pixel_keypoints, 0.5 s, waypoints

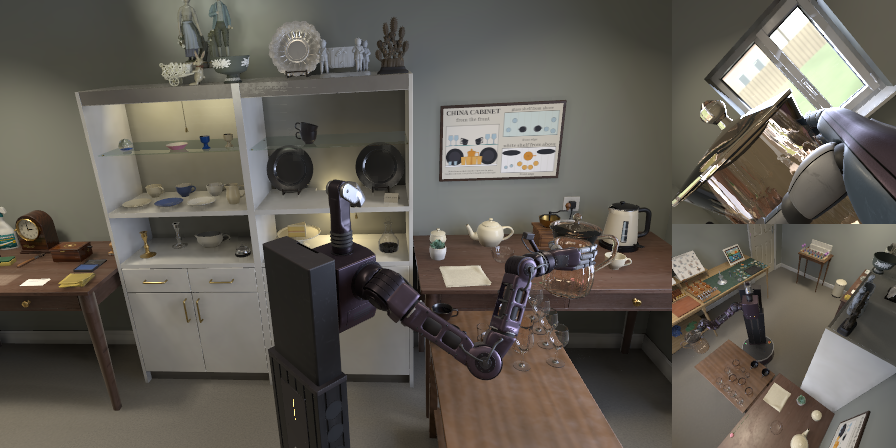R 665 59 1314, 55 -30 78, 83 8 -55, 81, tips 12 -12 102, 17 97 99, 2 94 103, -11 95 100, -25 97 79. Base. Camera 1790, -6 -94 -35

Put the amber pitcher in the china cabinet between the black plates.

R726551499714525499753531499t503534503i502486504m502488502r500490503l499501499 B500500500
